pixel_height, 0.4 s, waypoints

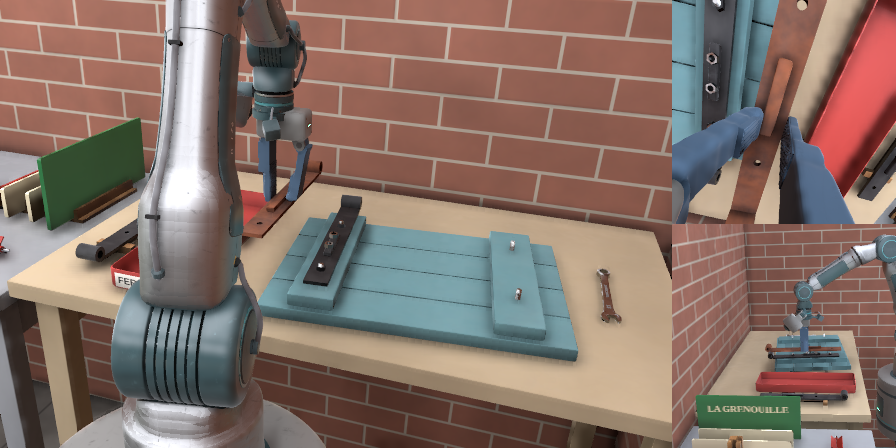R -90 402 1022, 0 100 0, -97 0 26, 26. Base. Camera 518, 2 41 91, 100 -4 0

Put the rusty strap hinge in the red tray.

R196190101500502500492 B500500500
